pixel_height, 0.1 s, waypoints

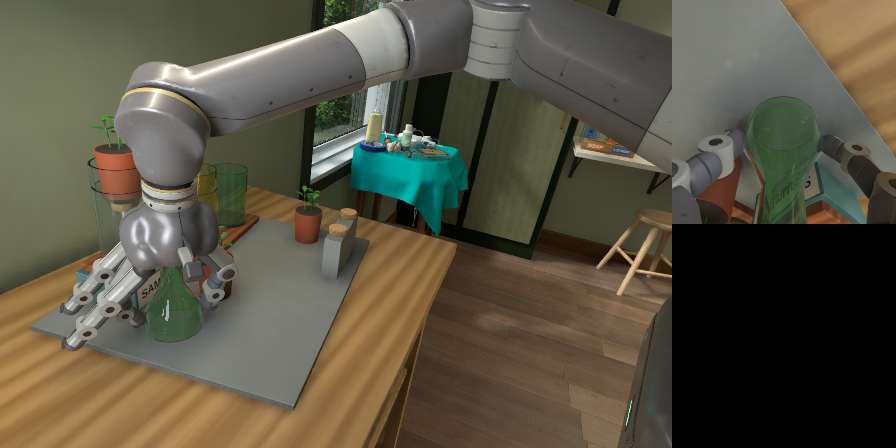R -189 372 484, -9 99 15, -86 0 -51, 72, tips 0 -49 176, 30 120 161, 0 46 178, -30 120 161. Camera 413, 4 42 91, 99 -10 0

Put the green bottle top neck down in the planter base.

R173304043500500500485t500506499i500495504m500493499r500495504
